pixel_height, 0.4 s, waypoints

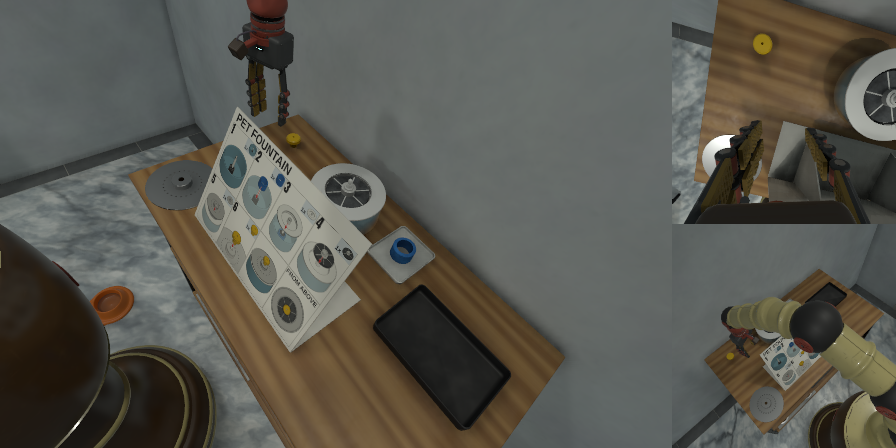R -96 466 675, -1 100 0, 84 1 -55, 56. Base. Camera 687, 10 79 61, 99 -12 0

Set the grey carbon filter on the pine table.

R327135221500500499500 B500500500
